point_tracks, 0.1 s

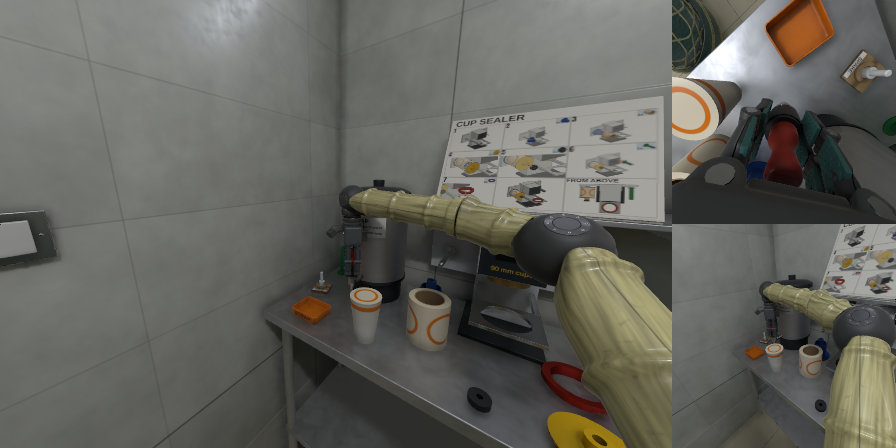R 53 145 761, 0 98 22, -3 -22 98, 41. Base. Camera 477, 0 -98 -22
0: (351.0, 231.5, 0.735)
1: (351.5, 269.5, 0.732)
2: (349.8, 262.2, 0.791)
base: (0.000, 0.000, 0.000)

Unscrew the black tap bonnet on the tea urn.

0: (351.3, 231.3, 0.736)
1: (355.0, 268.3, 0.739)
2: (347.0, 262.8, 0.785)
